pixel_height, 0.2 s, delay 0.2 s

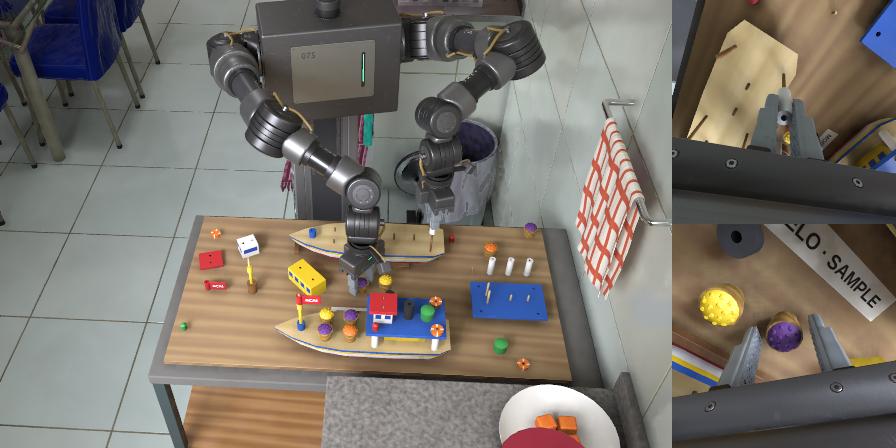R 47 1291 1117, 0 100 0, -68 0 -74, 48. L 218 1166 1201, 1 100 0, 25 -1 -97, 13. Base. Camera 1328, -1 70 72, 100 1 0

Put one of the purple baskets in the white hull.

R361283034500500500452 L431228134500500500487 B500500500
